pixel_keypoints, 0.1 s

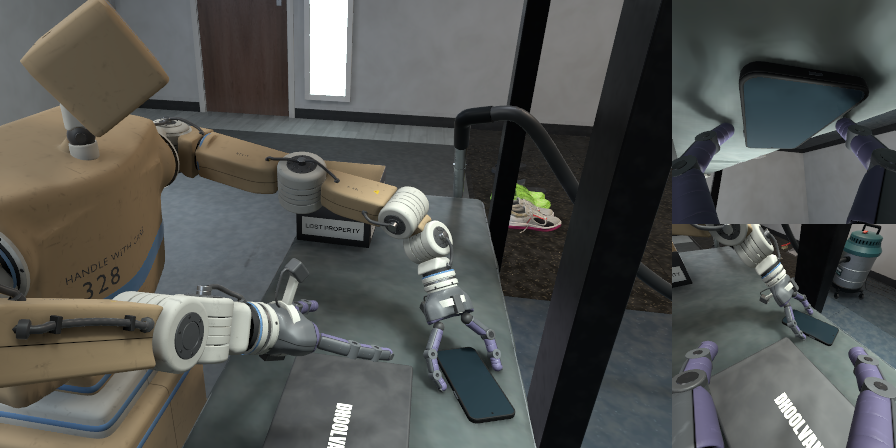R 12 145 709, 66 15 74, 67 31 -67, 126, tips 0 -74 146, 0 74 147. L 228 256 874, 27 94 -20, 90 -17 40, 101, tips 0 60 145, 0 -58 145. Camera 719, 2 -90 -44

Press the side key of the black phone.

R444654500t500500500i500500500 L609621503653710499607735509t500488502i500519502
